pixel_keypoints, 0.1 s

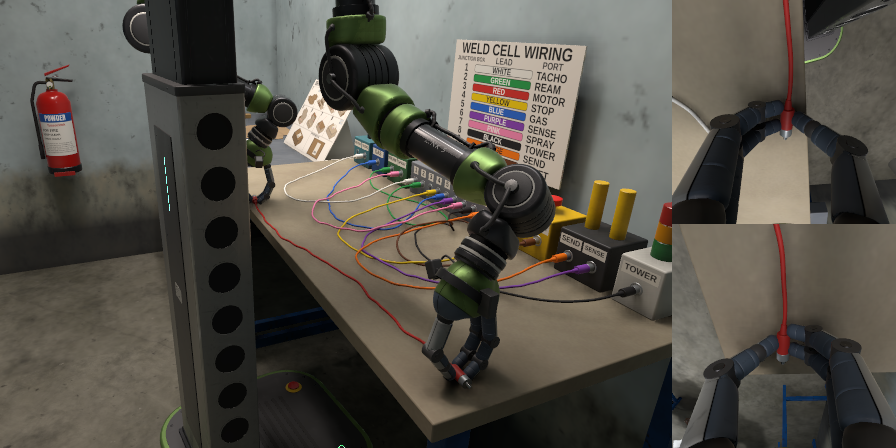R 162 192 672, -2 93 36, 88 -16 45, 7, tips 0 -13 144, 12 11 145, -12 10 145. L -208 -69 1315, -2 93 36, -98 6 -20, 8, tips 0 16 144, 12 -9 145, -12 -9 145. Base. Camera 436, 2 -93 -37

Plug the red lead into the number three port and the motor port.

R632565494617689497628683492t500527485i500480490m500479489 L418385496417453497424453496t500472485i500521490m500520490 B500500500
